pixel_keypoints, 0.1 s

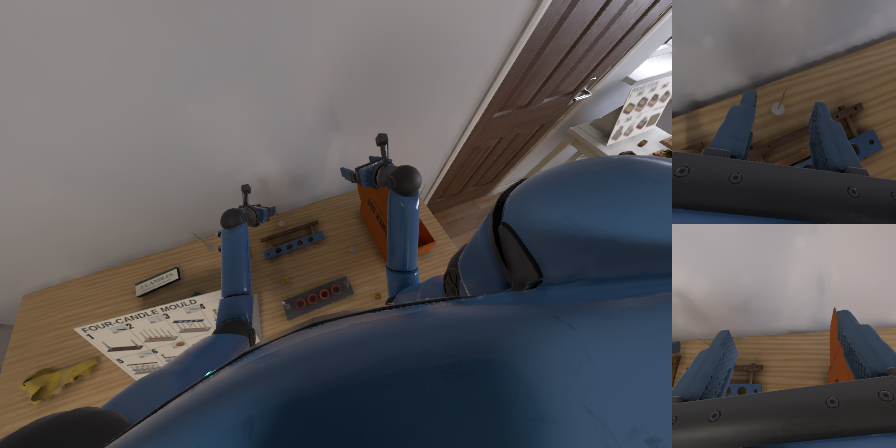R 71 -181 706, -39 -37 84, 88 -41 23, 94. L -275 -58 876, 10 -22 97, 99 15 -7, 50. Base. Camera 1739, 0 -49 -87

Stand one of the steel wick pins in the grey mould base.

R542423501 L418491531440482526423479526 B500500500
